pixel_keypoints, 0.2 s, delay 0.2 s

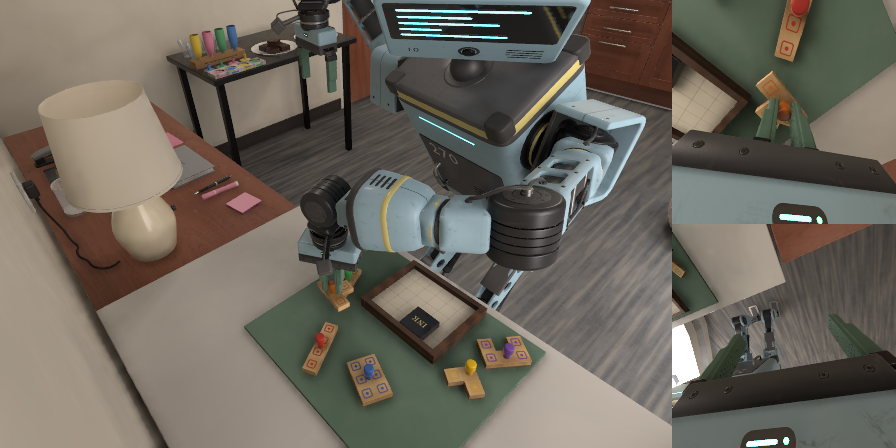R -42 -349 1040, 5 78 63, -54 -51 67, 110. L -7 122 862, 4 77 63, -95 -17 26, 16. Base. Camera 714, -5 -78 -63

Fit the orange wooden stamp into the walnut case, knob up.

L529516505524585496533580514 B500500500
